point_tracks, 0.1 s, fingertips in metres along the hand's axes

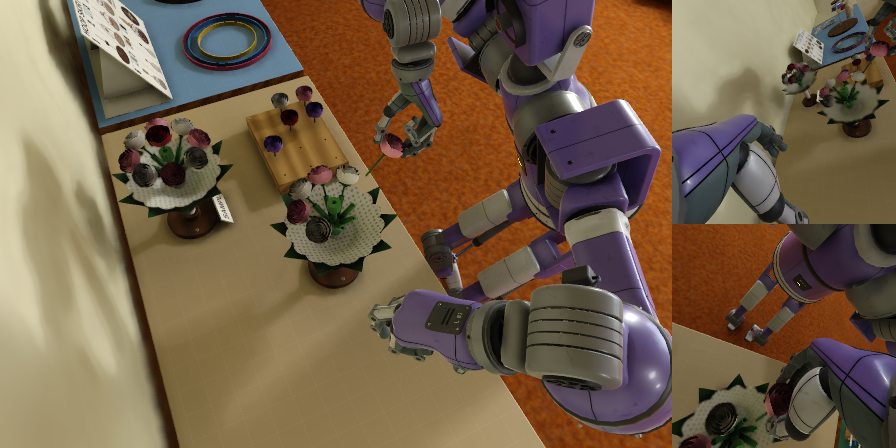R 102 -144 870, -49 69 53, 86 29 43, 39, tips 15 19 124, 24 72 125, 7 73 125, -10 43 55. L 104 143 582, 0 56 83, 86 43 -29, 80, tips 15 1 124, 24 -94 125, 6 -94 125, -10 -40 66. Base. Camera 984, 0 -56 -83
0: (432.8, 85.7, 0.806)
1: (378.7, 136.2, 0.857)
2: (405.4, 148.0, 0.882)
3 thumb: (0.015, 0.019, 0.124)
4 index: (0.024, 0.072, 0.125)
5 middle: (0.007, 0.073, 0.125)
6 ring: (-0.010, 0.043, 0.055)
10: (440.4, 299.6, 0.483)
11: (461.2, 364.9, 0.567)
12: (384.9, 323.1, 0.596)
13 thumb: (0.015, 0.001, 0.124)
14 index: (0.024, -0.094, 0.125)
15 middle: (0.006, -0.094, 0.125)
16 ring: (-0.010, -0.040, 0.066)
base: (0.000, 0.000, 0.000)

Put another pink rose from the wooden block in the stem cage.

0: (431.8, 103.9, 0.830)
1: (381.4, 152.5, 0.883)
2: (400.7, 161.7, 0.901)
3 thumb: (0.017, 0.041, 0.119)
4 index: (0.023, 0.061, 0.122)
5 middle: (0.006, 0.062, 0.122)
10: (440.4, 299.2, 0.483)
11: (461.1, 364.5, 0.567)
12: (384.8, 322.7, 0.596)
14 index: (0.023, -0.094, 0.126)
